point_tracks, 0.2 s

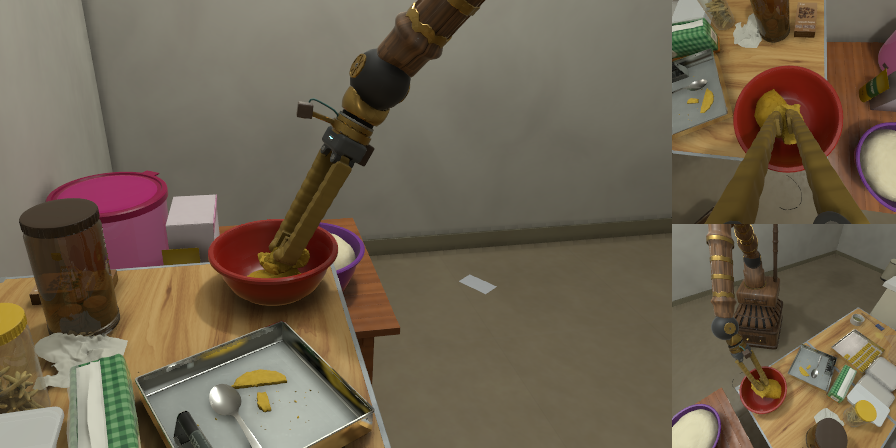R -85 42 959, -49 85 21, -36 -42 84, 7. Camera 539, 1 -90 -44
0: (318.7, 186.8, 0.933)
1: (287.2, 251.3, 0.947)
2: (282.6, 244.0, 0.970)

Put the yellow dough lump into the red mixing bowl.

0: (318.6, 190.2, 0.934)
1: (290.4, 259.9, 0.933)
2: (279.6, 241.9, 0.988)
